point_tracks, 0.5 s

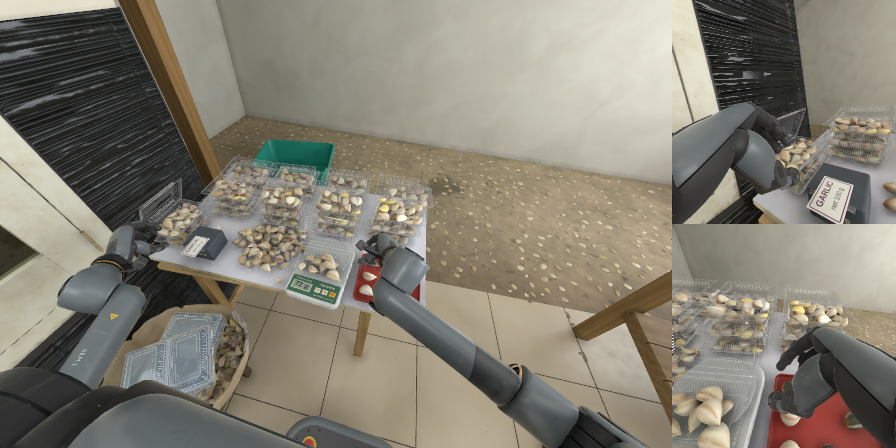R 84 85 701, -45 40 80, 48 -64 59, 18, tips 17 22 124, 26 70 125, 6 44 75, -13 40 67. L -487 36 681, 18 0 98, 55 83 -10, 32, tips 17 -22 124, 26 -70 125, 6 -71 125, -15 -71 121. Base. Head 16 46. Camera 660, 0 -70 -72
0: (392.1, 238.5, 0.605)
1: (362.2, 258.3, 0.690)
2: (367.7, 248.5, 0.712)
3: (0.017, 0.022, 0.124)
4: (0.026, 0.070, 0.125)
5: (0.006, 0.044, 0.075)
6: (-0.013, 0.040, 0.067)
10: (110.4, 238.9, 0.563)
11: (161.8, 244.1, 0.679)
12: (152.8, 228.3, 0.684)
13: (0.017, -0.022, 0.124)
14: (0.026, -0.070, 0.125)
15: (0.006, -0.071, 0.125)
16: (-0.015, -0.071, 0.121)
base: (0.000, 0.000, 0.000)
head: (0.279, 0.801)

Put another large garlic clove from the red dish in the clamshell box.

0: (425.9, 234.0, 0.651)
1: (394.8, 260.6, 0.716)
2: (395.0, 250.6, 0.743)
4: (0.025, 0.070, 0.125)
5: (0.006, 0.044, 0.074)
6: (-0.013, 0.041, 0.066)
10: (110.5, 238.8, 0.563)
11: (161.9, 244.1, 0.679)
12: (152.8, 228.3, 0.684)
14: (0.026, -0.071, 0.125)
15: (0.006, -0.072, 0.125)
16: (-0.015, -0.072, 0.121)
head: (0.277, 0.801)
